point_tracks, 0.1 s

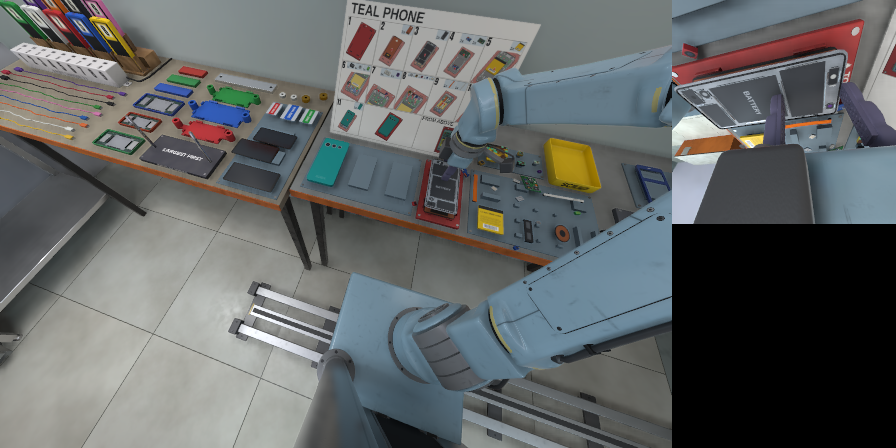R 278 -124 563, 0 45 89, 31 -85 43, 55. Base. Camera 1310, 0 -46 -89
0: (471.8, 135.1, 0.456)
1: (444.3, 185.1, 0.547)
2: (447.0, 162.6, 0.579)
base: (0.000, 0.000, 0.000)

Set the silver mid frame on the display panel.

0: (473.7, 137.0, 0.458)
1: (446.2, 185.4, 0.550)
2: (448.6, 165.1, 0.579)
